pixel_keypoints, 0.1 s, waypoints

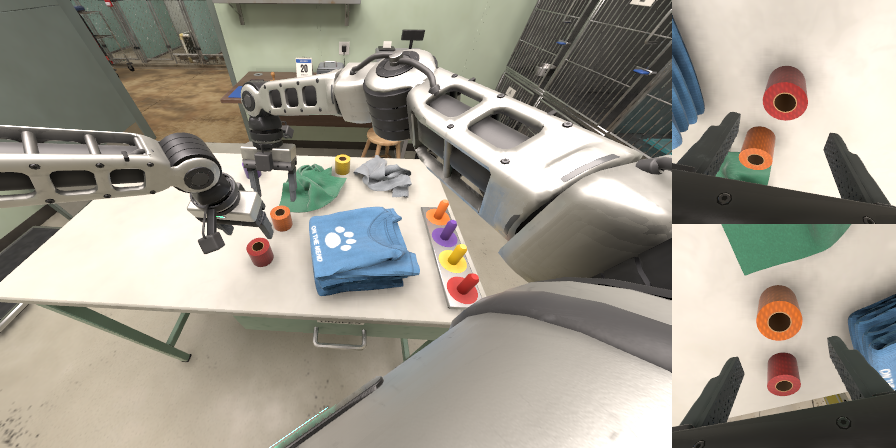R -152 -74 561, -2 83 56, 99 8 -8, 80. L -188 15 483, 3 46 89, -99 -9 7, 80. Base. Head -29 49. Camera 1328, 0 -66 -75

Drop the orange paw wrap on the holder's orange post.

R433390519421458517458463518 L390470532394510525437516525 B500500500 E501500
